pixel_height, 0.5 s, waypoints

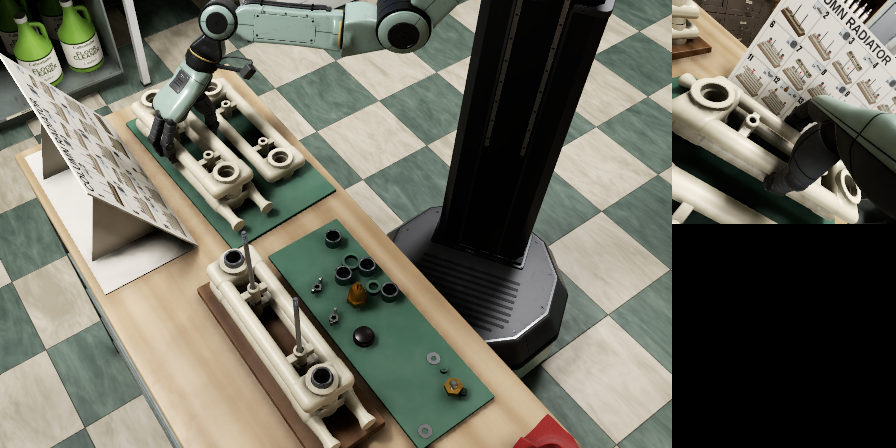R -298 1056 1026, 1 100 0, -77 1 -64, 81, tips 20 6 149, 30 107 150, 8 105 150, -14 50 70. Base. Camera 1126, 0 79 61, 100 0 0

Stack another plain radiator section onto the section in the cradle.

R187130100500500501485t502541495i499480499m499478496r500501498 B500500500
